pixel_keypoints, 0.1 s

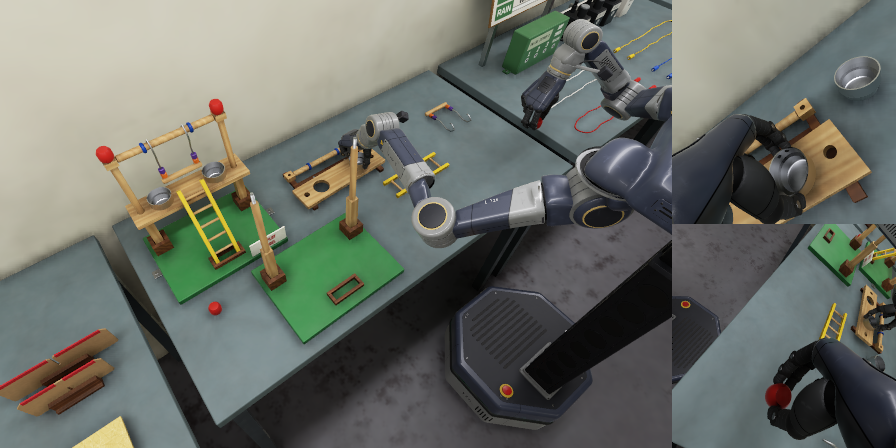R 579 -296 1192, 20 46 87, -78 61 -14, 23, tips 14 26 125, 23 64 125, 6 65 125, -10 43 56, -22 42 51. L 66 -199 1264, 4 60 80, 61 63 -49, 51, tips 15 -12 124, 23 -79 125, 7 -79 125, -10 -42 56, -22 -42 51. Base. Camera 951, -1 -59 -81

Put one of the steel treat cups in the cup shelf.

R708300500702341499695350501t501512497i499495498m500494497r500499500l500500500 L521358503526411506514396500t501486498i499507499m500506499r500500500l501500500
